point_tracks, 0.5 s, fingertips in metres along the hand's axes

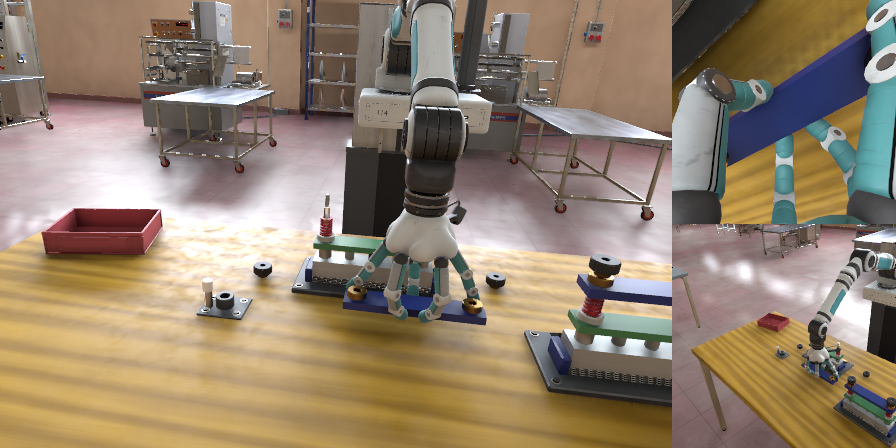R 116 119 691, -4 93 38, -13 37 -92, 41, tips 0 -29 146, 92 -31 144, 16 23 146, -16 23 146, -95 -32 143. Camera 411, 4 -93 -37
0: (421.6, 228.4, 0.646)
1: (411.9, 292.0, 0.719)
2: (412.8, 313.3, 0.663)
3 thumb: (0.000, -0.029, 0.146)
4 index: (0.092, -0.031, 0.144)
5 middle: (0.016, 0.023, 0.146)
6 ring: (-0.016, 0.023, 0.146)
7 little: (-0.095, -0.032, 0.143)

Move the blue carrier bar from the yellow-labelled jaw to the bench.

0: (418.7, 253.2, 0.659)
1: (409.7, 316.1, 0.725)
2: (410.4, 333.2, 0.682)
3 thumb: (0.000, -0.007, 0.136)
4 index: (0.090, -0.029, 0.145)
5 middle: (0.008, 0.005, 0.137)
6 ring: (-0.008, 0.006, 0.137)
7 little: (-0.099, -0.033, 0.140)
